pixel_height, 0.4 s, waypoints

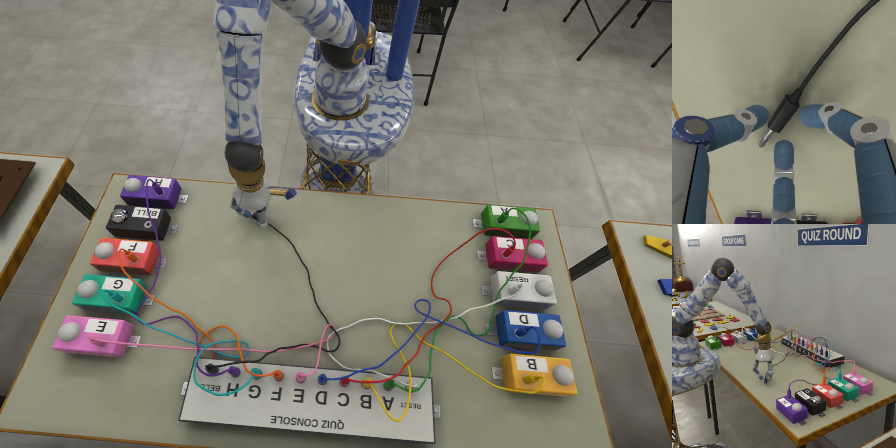R -179 813 483, -6 100 4, -54 0 -84, 30, tips 0 -23 147, 20 12 147, -20 11 146. Base. Camera 844, 3 87 49, 100 -3 0

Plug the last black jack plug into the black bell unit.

R255217014500499500497t500503500i498499500m502499500 B500500500
